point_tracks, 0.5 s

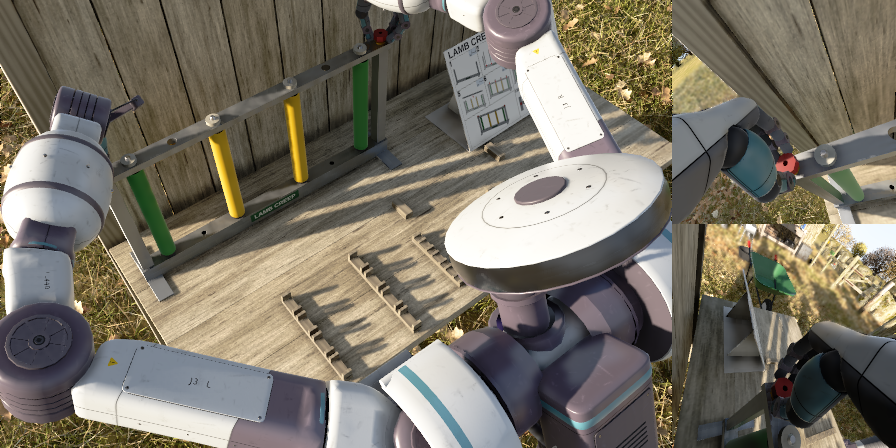R 109 -458 1502, 3 60 80, 100 -6 0, 26, tips 21 31 153, 34 77 154, 9 78 154. L -483 -116 1264, 3 61 79, 73 53 -43, 24, tips 21 -35 153, 34 -81 154, 8 -78 154. Base. Camera 1326, -4 -60 -80
0: (381.8, -13.1, 1.406)
1: (370.9, 32.5, 1.502)
2: (390.1, 31.4, 1.502)
3: (0.021, 0.031, 0.153)
4: (0.034, 0.077, 0.154)
5: (0.009, 0.078, 0.154)
10: (74.8, 121.6, 1.169)
11: (102.2, 170.8, 1.255)
12: (89.9, 160.2, 1.274)
13: (0.021, -0.035, 0.153)
14: (0.034, -0.081, 0.154)
15: (0.008, -0.078, 0.154)
base: (0.000, 0.000, 0.000)

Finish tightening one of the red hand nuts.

0: (381.1, -13.2, 1.407)
1: (369.8, 35.3, 1.496)
2: (389.8, 28.5, 1.510)
3: (0.021, 0.026, 0.153)
4: (0.034, 0.084, 0.154)
5: (0.009, 0.085, 0.155)
10: (74.3, 121.8, 1.171)
11: (99.8, 169.0, 1.259)
12: (91.9, 162.0, 1.272)
13: (0.014, -0.070, 0.140)
14: (0.031, -0.064, 0.148)
15: (0.009, -0.066, 0.150)
base: (0.000, 0.000, 0.001)
